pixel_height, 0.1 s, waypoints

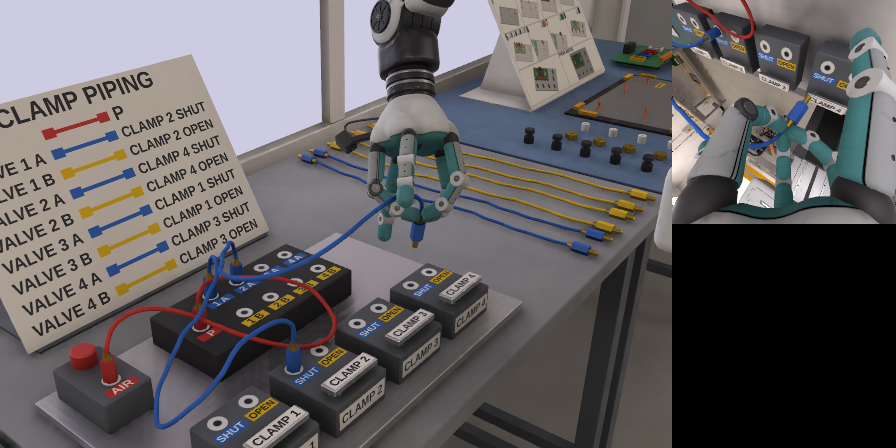R 96 402 808, 5 79 -61, 100 0 8, 3, tips 0 -8 133, 99 -32 140, 5 9 133, -6 8 133, -102 -33 138. Base. Camera 558, 0 45 89, 100 1 0

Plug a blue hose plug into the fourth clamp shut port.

R415238133499516500497t500510492i494502504m495492494r506492492l505501503 B500501500
